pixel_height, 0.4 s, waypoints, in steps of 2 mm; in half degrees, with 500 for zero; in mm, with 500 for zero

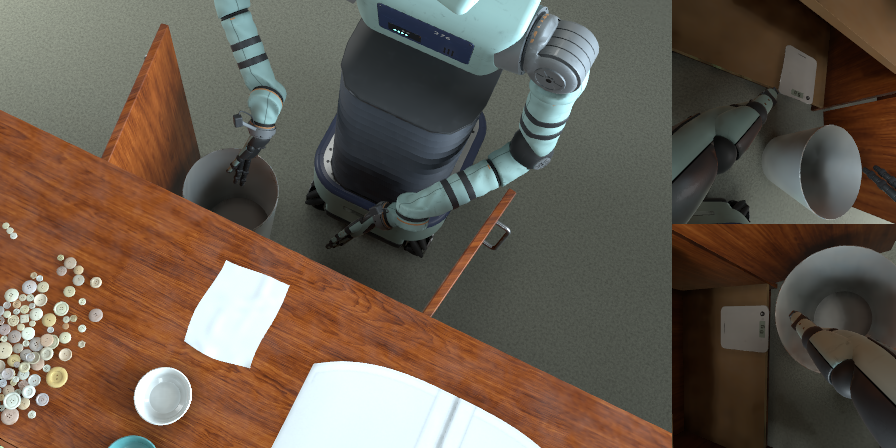R -94 1594 703, 12 27 -96, -43 88 20, 22, tips 47 87 62, 22 118 84, 3 126 89. L 96 1594 632, -79 22 58, 23 -76 61, 25, tips 47 -87 63, 22 -121 81, 3 -129 85. Camera 2067, 6 93 35, 100 -6 0

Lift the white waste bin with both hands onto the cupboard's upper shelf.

R252194203499500500501t500500500i501502497m500503496 L330222203499499500499t500500500i500500500m500501501
